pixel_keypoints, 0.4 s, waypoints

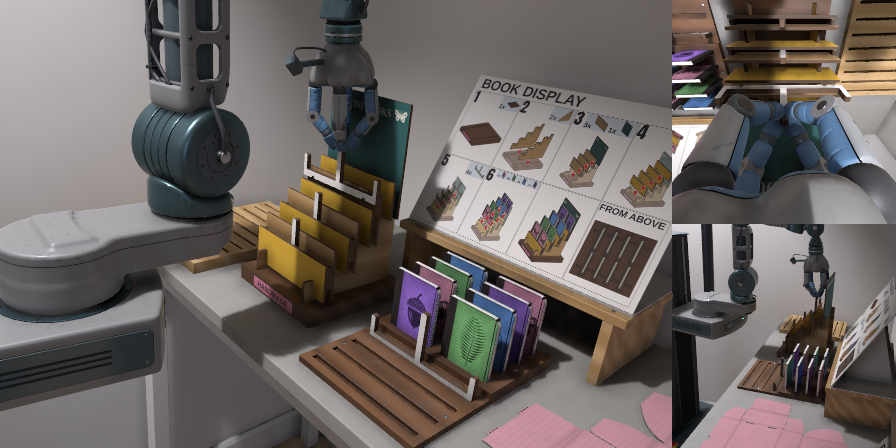R 11 -143 973, 0 90 43, 11 -43 90, 7, tips 0 -12 156, 13 0 157, 0 13 157, -13 0 157. Base. Camera 492, 8 -93 -36

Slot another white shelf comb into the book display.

R505276504505385507506380501t500522486i464501473m500464471r535501473 B500500500
